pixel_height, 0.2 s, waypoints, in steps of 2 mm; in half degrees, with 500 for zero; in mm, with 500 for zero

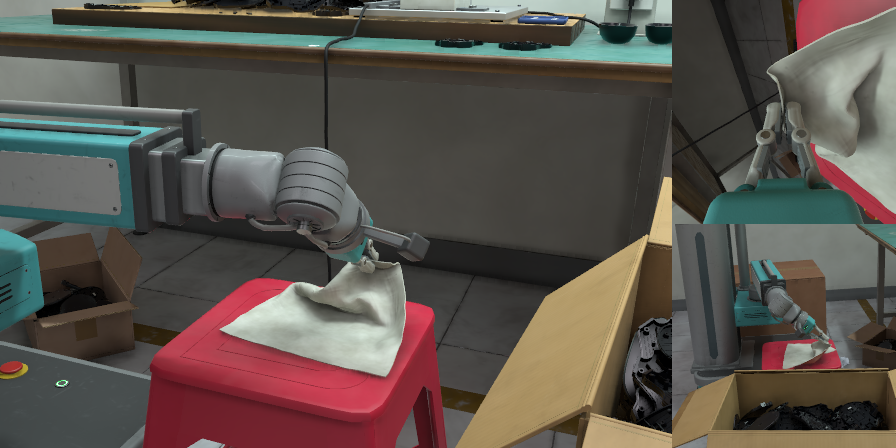R 45 339 841, 34 67 66, -33 75 -58, 2. Camera 863, 0 33 95, 100 -1 0

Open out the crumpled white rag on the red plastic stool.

R387264257491503501498
